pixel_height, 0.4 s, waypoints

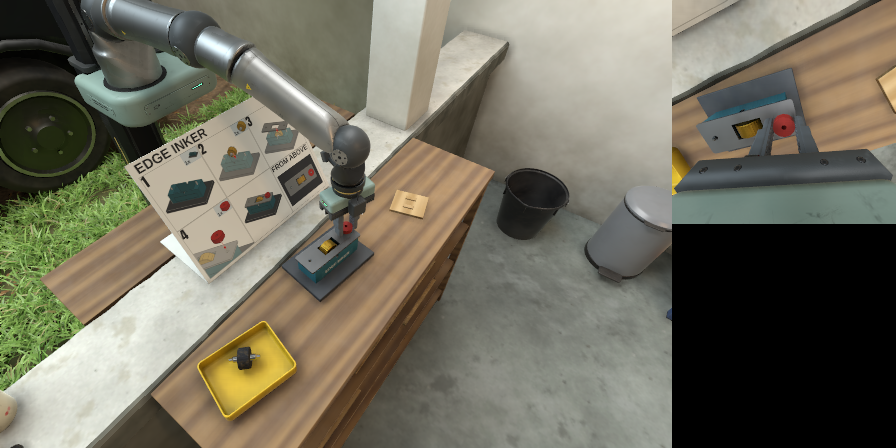R 25 649 561, 0 100 0, 83 0 56, 29. Base. Camera 732, 0 75 66, 100 0 0

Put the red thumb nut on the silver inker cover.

R345226081499570500472
